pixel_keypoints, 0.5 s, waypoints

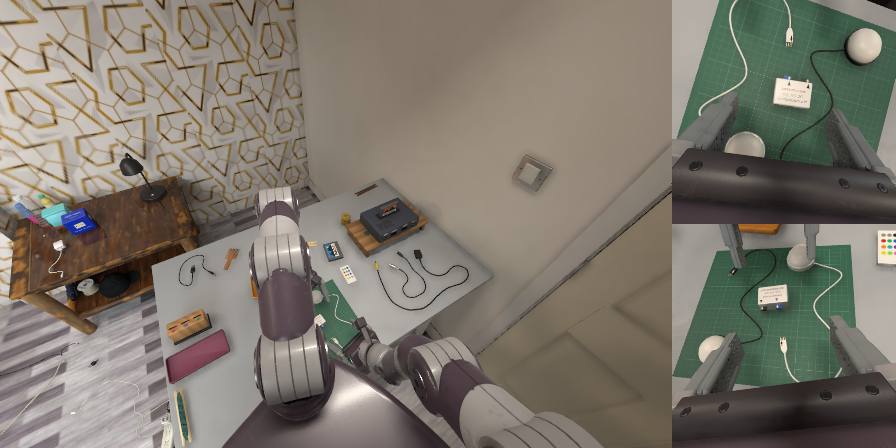R 21 346 832, -53 1 85, 73 -50 46, 94. L -76 281 913, 31 89 34, -80 44 -41, 94. Base. Camera 1729, 0 -69 -73

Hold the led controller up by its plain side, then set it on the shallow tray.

L465594513467646520487624508
